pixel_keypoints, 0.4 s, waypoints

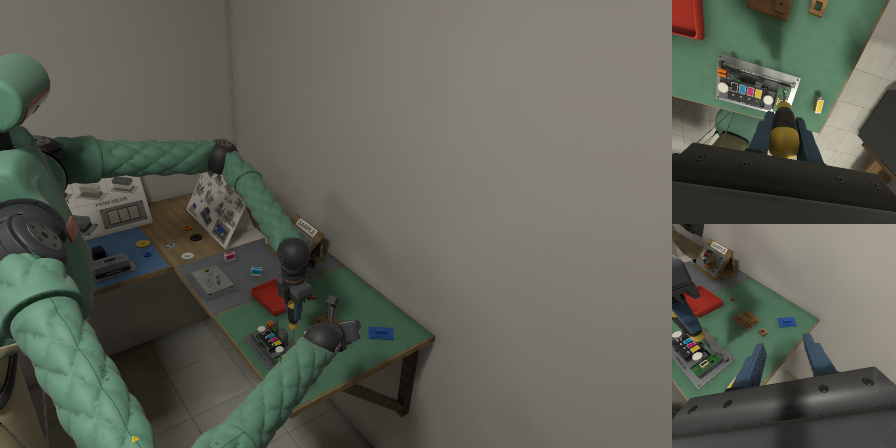R 28 275 1389, 29 2 96, 94 -20 -28, 52. L -125 261 1527, -4 87 49, 63 41 -66, 29. Base. Camera 1177, 4 -87 -49

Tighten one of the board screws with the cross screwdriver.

R496664500497654500522648500 L457583501456636506458629496 B500500500
